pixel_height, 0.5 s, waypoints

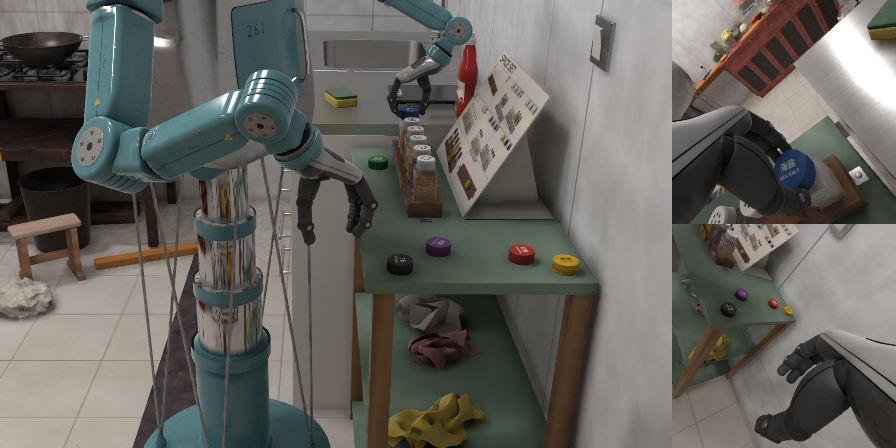R 1 467 1006, 0 100 0, 86 0 51, 54, tips 15 12 124, 21 81 126, 4 81 125. L 189 556 1908, 0 100 0, 99 0 13, 45, tips 15 -15 124, 21 -76 125, 4 -74 125. Base. Camera 680, 1 41 91, 100 -1 0

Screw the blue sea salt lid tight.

R331229213500500500499t500501500i500500500m500500500 L408109123500375500505t500501500i500498500m500495500 B500500500
